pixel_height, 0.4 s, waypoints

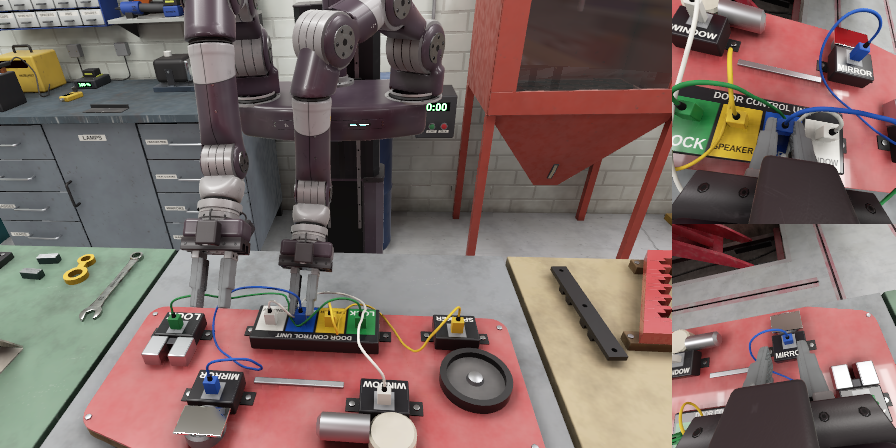R -210 434 499, -6 70 -71, -100 1 10, 32. L -87 541 589, -12 70 -71, -99 -5 11, 19. Base. Camera 618, -2 52 85, 100 5 0

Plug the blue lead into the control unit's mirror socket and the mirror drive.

R210298185501500500500 L300298101499500500481 B500500500
